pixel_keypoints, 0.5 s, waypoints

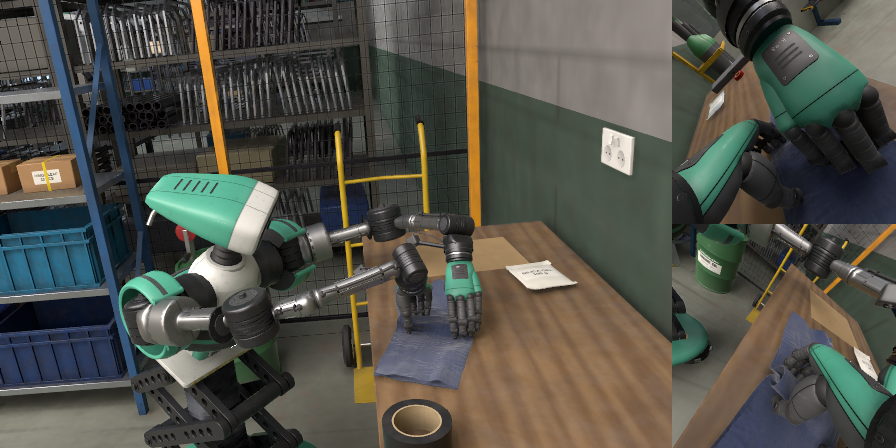R 164 226 1277, 10 94 32, 13 -34 93, 36, tips 15 27 123, 21 78 125, 4 79 125, -13 76 122, -27 76 109. L 268 222 1259, 10 95 30, 13 -31 94, 71, tips 14 -3 124, 21 -90 125, 4 -89 125, -13 -88 122, -27 -89 109. Camera 642, -10 -95 -31

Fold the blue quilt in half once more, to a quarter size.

R570581501572668489572640510t500478501i500509500m500508500r500509500l500511500 L618580503619646487620661521t502469497i500518500m500510500r500509500l500508500
